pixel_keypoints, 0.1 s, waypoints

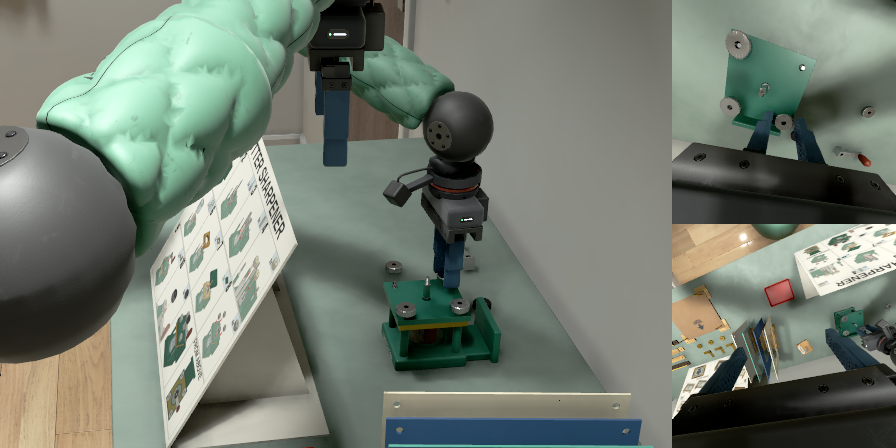R -5 -90 1036, -2 89 46, -7 -46 88, 110. L 147 63 1492, -2 88 47, -24 -46 86, 31. Camera 845, 2 -89 -46

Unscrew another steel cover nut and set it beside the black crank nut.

R496165499499397500489316500 L614450500615558500600583502
